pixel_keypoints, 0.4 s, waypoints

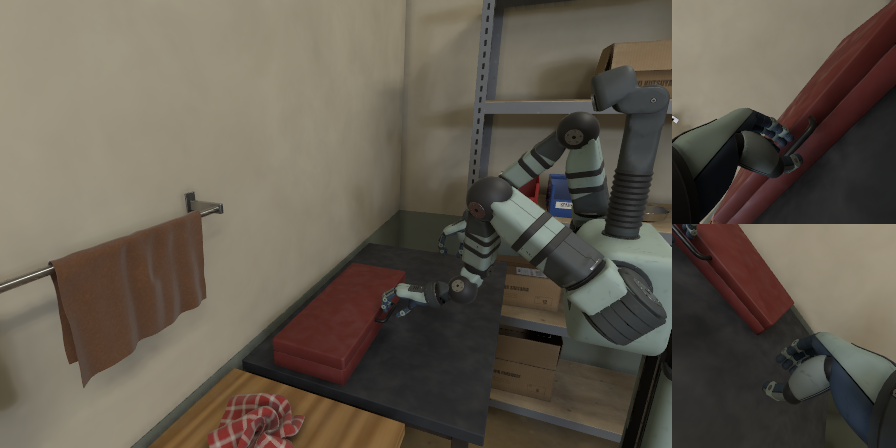R 365 92 1249, 2 95 30, -91 -11 40, 30, tips 13 18 104, 18 61 105, 3 61 105, -10 61 102. L 156 233 1071, -46 76 46, 78 59 -20, 21, tips 12 -23 104, 18 -55 106, 3 -59 106, -10 -56 102. Base. Camera 616, -2 -95 -30

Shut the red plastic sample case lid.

R615488500622544499606540500t500500500i500500500m500500500r500500500 L587568485567620487557609486t500499500i500499500m500503499r500500500 B500500500
